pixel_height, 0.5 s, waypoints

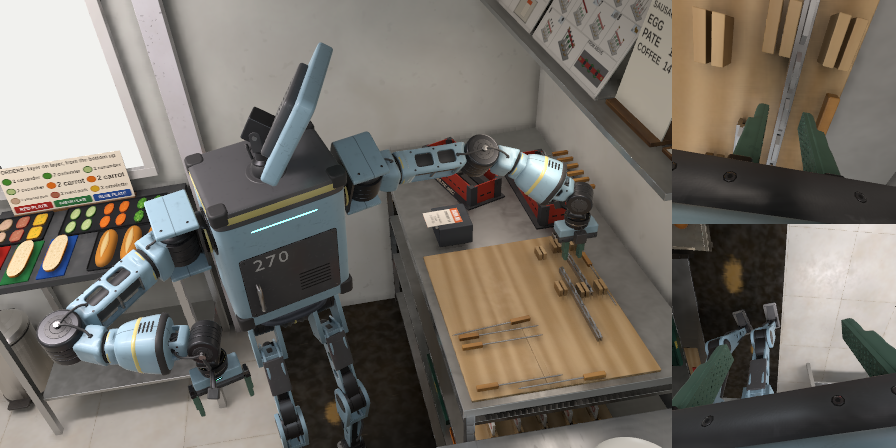R -406 1203 925, 0 100 0, -92 0 -39, 110. L 553 1290 1426, 0 100 2, 100 -1 10, 31. Base. Camera 1337, -7 61 79, 99 12 0

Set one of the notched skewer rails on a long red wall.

R226399134 L570258027500501500469 B500500500
